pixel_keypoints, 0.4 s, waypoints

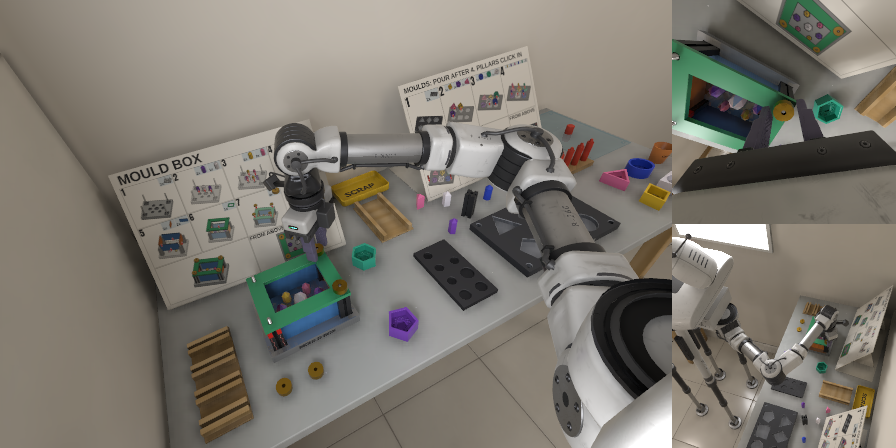R -38 47 684, 11 73 67, 39 -66 65, 35. Base. Camera 597, -11 -73 -67

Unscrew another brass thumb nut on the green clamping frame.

R470464500469545508491523491 B500500500
